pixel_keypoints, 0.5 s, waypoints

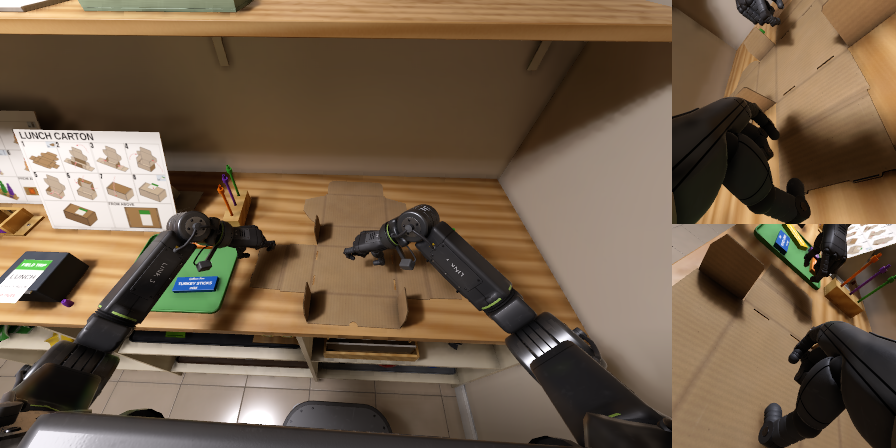R 73 101 655, 0 64 77, -97 -19 15, 30, tips 13 10 91, 13 69 91, 5 37 63, -8 34 55, -18 33 50. L -213 82 687, 3 51 86, -96 26 -12, 30, tips 13 -10 91, 13 -68 92, 5 -37 62, -8 -33 55, -18 -33 50. Base. Head 3 50. Camera 631, 0 -64 -77

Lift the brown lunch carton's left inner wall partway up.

R530515502537559502515552503t500500499i500500500m500500499r500499501l500499499 L408511505412546504433538505t500501500i500500499m500500500r500500501l500500500 B500499500 E499500
